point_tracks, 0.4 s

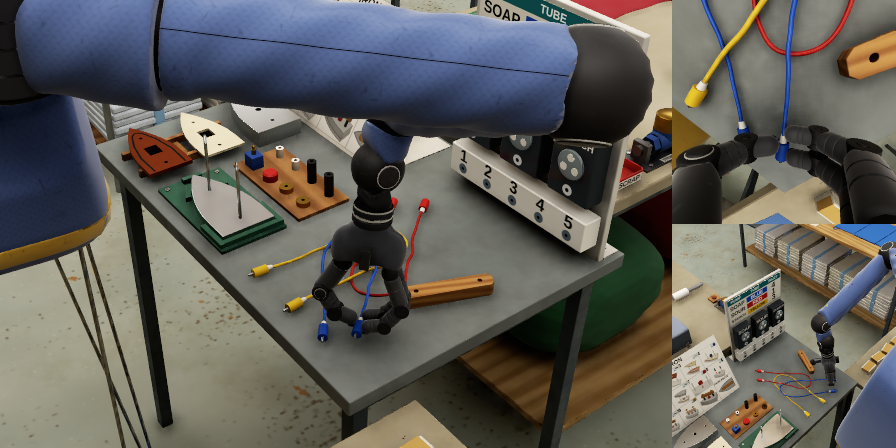R 38 154 1453, -8 89 45, 98 15 -12, 6, tips 0 -17 159, 15 10 160, -15 13 161. Camera 1827, 0 -81 -59
0: (367.0, 254.9, 1.400)
1: (351.0, 321.6, 1.455)
2: (367.7, 324.4, 1.452)
3: (0.000, -0.017, 0.159)
4: (0.015, 0.010, 0.160)
5: (-0.015, 0.013, 0.161)

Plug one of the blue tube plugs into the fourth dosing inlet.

0: (373.7, 239.3, 1.388)
1: (371.1, 299.2, 1.463)
2: (381.6, 303.9, 1.452)
3: (0.000, -0.009, 0.154)
4: (0.015, 0.005, 0.157)
5: (-0.015, 0.005, 0.157)
